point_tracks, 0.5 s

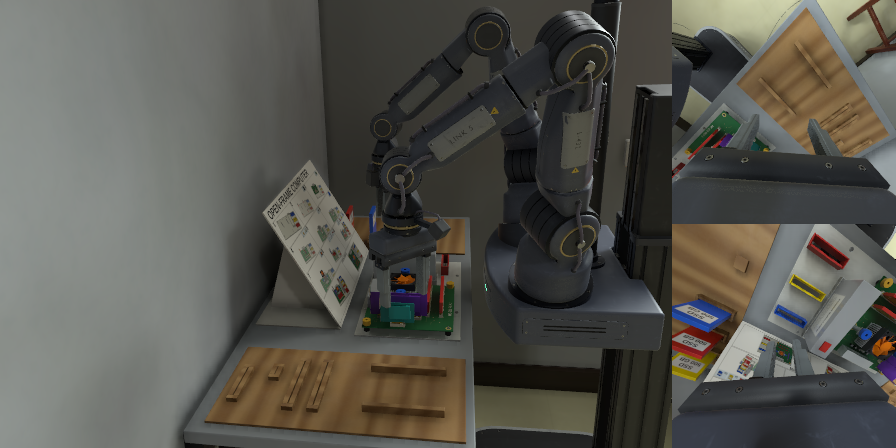R 120 -28 1593, -1 95 32, 39 30 -87, 23. L 119 121 1104, 6 94 35, -85 23 -48, 70. Base. Camera 679, -5 -94 -35
0: (384.0, 165.9, 1.554)
1: (378.7, 209.7, 1.612)
2: (386.4, 214.6, 1.574)
10: (401.6, 228.5, 1.062)
11: (382.1, 299.5, 1.082)
12: (422.8, 285.1, 1.125)
base: (0.000, 0.000, 0.000)

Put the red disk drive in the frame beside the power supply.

0: (357.4, 148.1, 1.653)
1: (351.5, 191.0, 1.703)
2: (365.8, 192.7, 1.683)
10: (401.6, 228.3, 1.062)
11: (382.2, 299.3, 1.083)
12: (422.9, 285.0, 1.126)
